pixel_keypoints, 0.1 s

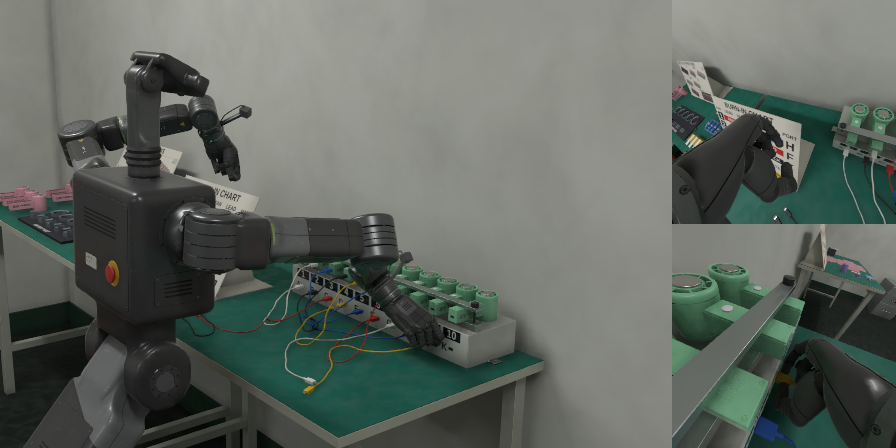R 211 278 1979, 31 83 47, 65 18 -74, 4, tips 16 33 107, 20 59 109, 7 45 63, -10 43 56, -22 42 51. L -260 -110 2273, 26 96 13, -4 14 -99, 13, tips 17 -27 107, 17 -67 108, 7 -43 74, -10 -40 66, -22 -40 59. Base. Camera 776, 1 -97 -25

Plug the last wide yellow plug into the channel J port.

R577618500585677501595682498t499498500i498502500m500500500r500500500l500500500 L389371501400437499403435502t500500500i500500500m500500500r500500500l500500500 B500500500
